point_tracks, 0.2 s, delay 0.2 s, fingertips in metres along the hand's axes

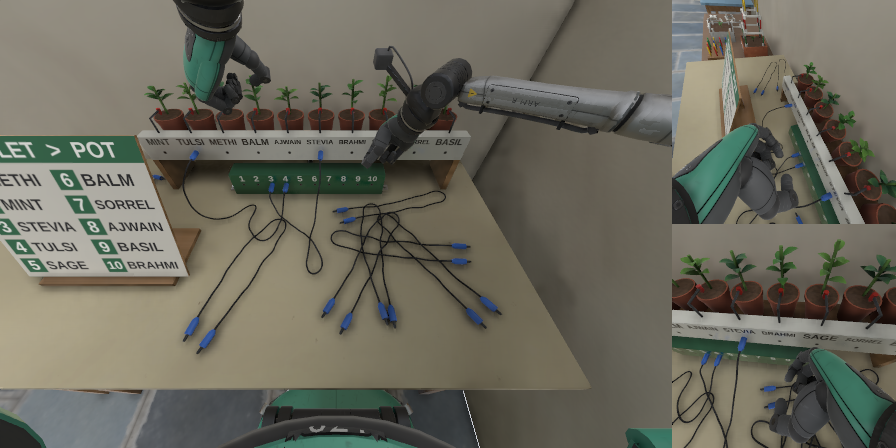R 63 -135 528, -56 67 48, 18 -46 87, 14, tips 17 27 107, 17 68 108, 6 44 74, -10 40 66, -21 39 60. L -142 -217 378, 32 3 95, 93 -20 -31, 14, tips 17 -27 106, 18 -67 107, 6 -43 74, -10 -40 66, -22 -39 59. Base. Head 0 43. Camera 490, 0 -64 -77
0: (399.1, 116.9, 0.471)
1: (362.0, 165.6, 0.513)
2: (363.2, 162.1, 0.543)
3 thumb: (0.017, 0.027, 0.107)
4 index: (0.017, 0.068, 0.108)
5 middle: (0.006, 0.044, 0.074)
6 ring: (-0.010, 0.040, 0.066)
7 little: (-0.021, 0.039, 0.060)
10: (178.1, 30.2, 0.265)
11: (257.0, 86.6, 0.373)
12: (240.2, 94.3, 0.383)
13 thumb: (0.017, -0.027, 0.106)
14 index: (0.018, -0.067, 0.107)
15 middle: (0.006, -0.043, 0.074)
16 ring: (-0.010, -0.040, 0.066)
17 little: (-0.022, -0.039, 0.059)
base: (0.000, 0.000, 0.000)
head: (0.001, 0.750)

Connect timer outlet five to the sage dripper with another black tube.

0: (394.6, 128.7, 0.491)
1: (362.3, 176.8, 0.535)
2: (360.1, 170.5, 0.562)
3 thumb: (0.017, 0.026, 0.107)
6 ring: (-0.010, 0.041, 0.065)
7 little: (-0.021, 0.039, 0.059)
10: (176.7, 31.4, 0.264)
11: (255.6, 86.8, 0.373)
12: (238.7, 94.3, 0.383)
13 thumb: (0.017, -0.026, 0.106)
15 middle: (0.006, -0.044, 0.074)
17 little: (-0.021, -0.039, 0.059)
